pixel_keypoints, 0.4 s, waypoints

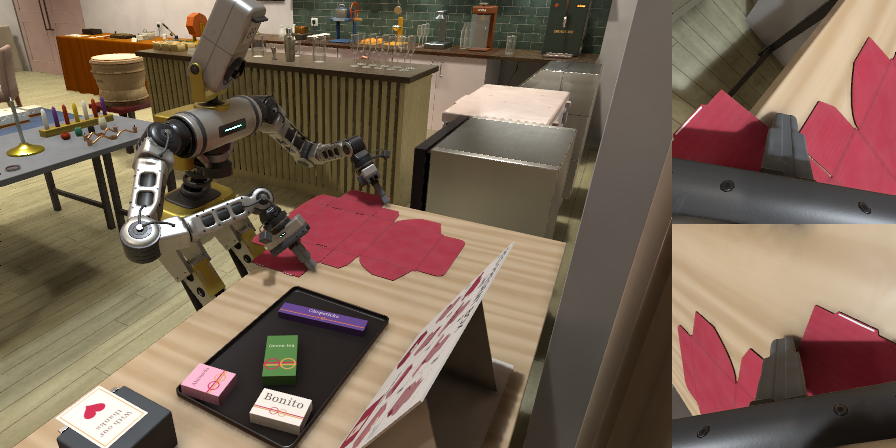R -65 103 1243, 61 78 15, -79 58 22, 0. L 164 -79 1607, 51 86 -2, -4 0 -100, 0. Base. Camera 1445, 0 -89 -45

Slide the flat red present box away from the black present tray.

R445506501477557502471564502 L530418500548465501548465501 B489500500
